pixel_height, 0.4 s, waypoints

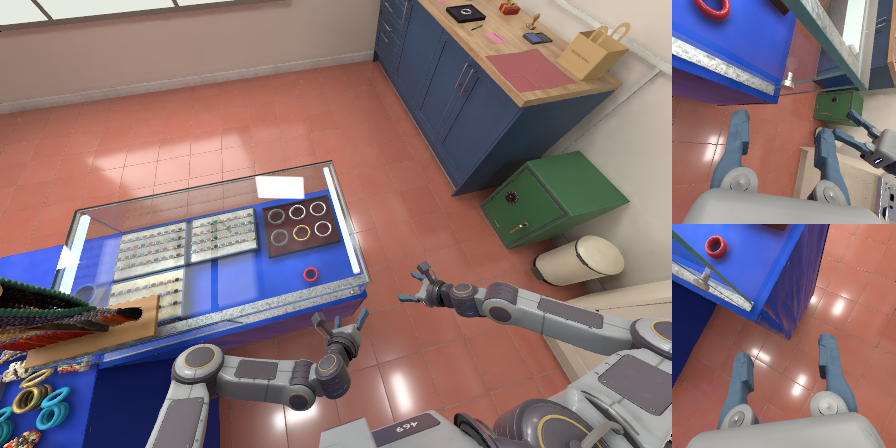R 222 695 140, -48 81 34, 58 0 82, 72. L 42 674 51, 27 69 67, 82 -53 20, 72. Base. Head -15 63. Camera 819, 0 89 45, 100 0 0

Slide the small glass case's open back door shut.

R408285125501501501500 L350317148499501500500 B500500500
